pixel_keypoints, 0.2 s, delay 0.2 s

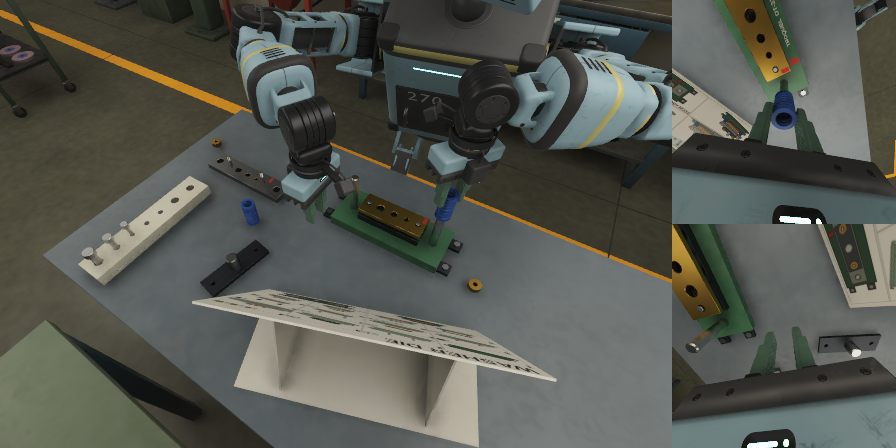R -40 -24 675, 2 61 79, -55 67 -50, 23. L 212 -51 630, 2 61 79, 94 -28 19, 31. Base. Camera 650, -2 -61 -79

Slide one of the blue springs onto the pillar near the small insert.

L626397531613467521605471531 B500500500
